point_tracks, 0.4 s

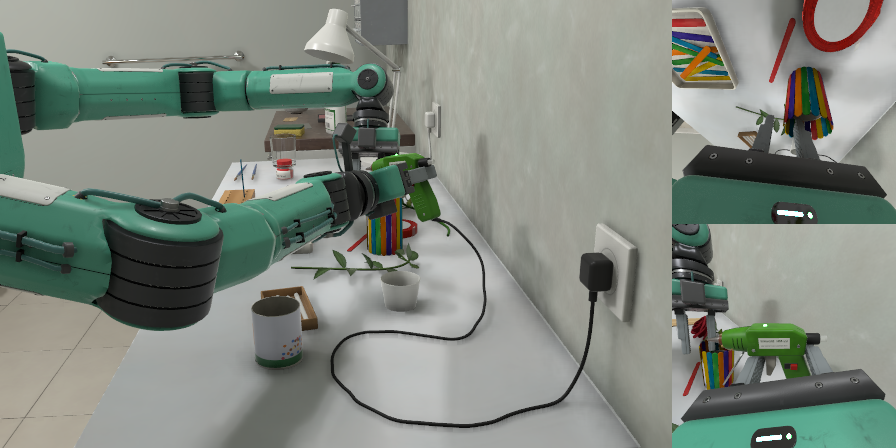R 126 -76 1068, 70 -22 68, 66 -18 -73, 55. L 58 -59 1243, -6 99 -13, 98 3 -19, 30. Base. Camera 438, -4 -95 -30
0: (363.2, 190.0, 0.986)
1: (395.7, 181.6, 1.096)
2: (430.3, 170.7, 1.041)
10: (369.3, 129.7, 1.258)
11: (379.0, 191.8, 1.238)
12: (353.0, 191.2, 1.248)
base: (0.000, 0.000, 0.000)

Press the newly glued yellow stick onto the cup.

0: (363.2, 189.9, 0.986)
1: (395.7, 181.5, 1.096)
2: (430.4, 170.6, 1.041)
10: (367.1, 134.2, 1.229)
11: (380.0, 198.5, 1.242)
12: (353.9, 198.1, 1.251)
